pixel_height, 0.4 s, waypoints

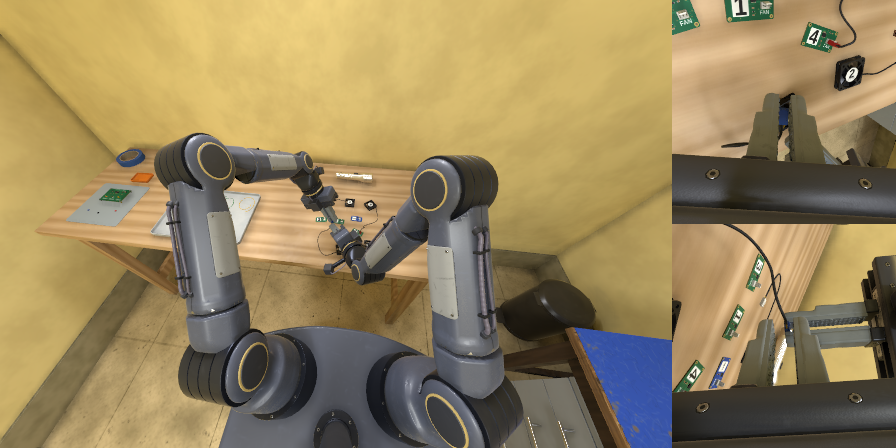R -5 618 439, -40 37 84, -44 -88 18, 14. L -13 618 487, 44 88 -18, 85 -47 -26, 7. Camera 708, 0 80 60, 100 0 0

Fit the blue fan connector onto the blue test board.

R331225083503501500500 L331217089500500500493
